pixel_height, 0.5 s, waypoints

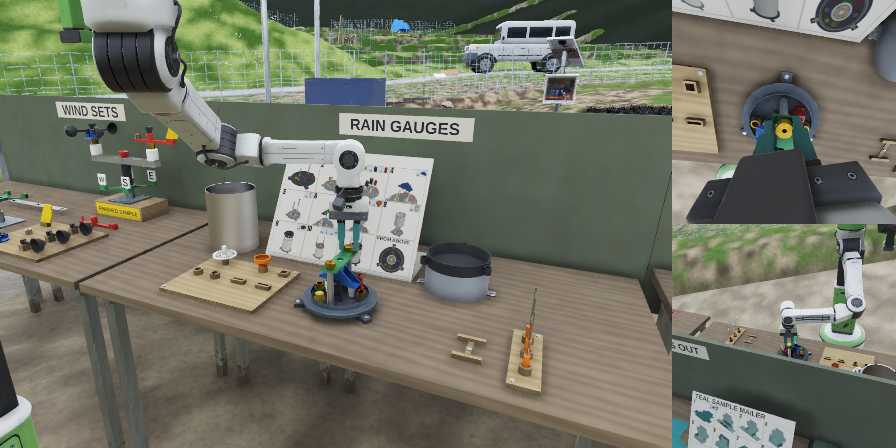R 32 418 1051, 0 100 0, 99 0 -11, 25. Base. Camera 548, 0 33 95, 100 0 0

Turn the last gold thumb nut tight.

R348244129500586500475 B500500500
